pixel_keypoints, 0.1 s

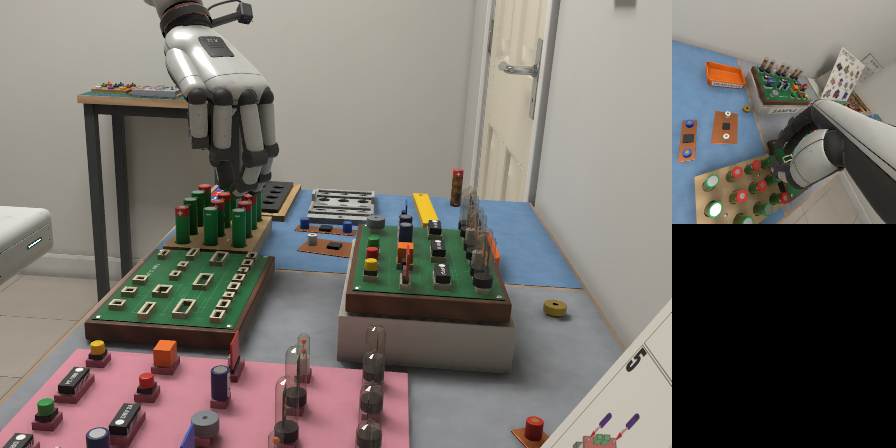R -129 -59 910, -3 95 30, 64 25 -72, 24, tips 21 44 177, 33 89 178, 9 89 178, -14 57 94, -31 56 84. Base. Camera 338, 4 -95 -31

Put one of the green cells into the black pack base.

R399306505390439506409451503t500500500i500500500m500500500r500500501l501499500 B500500500
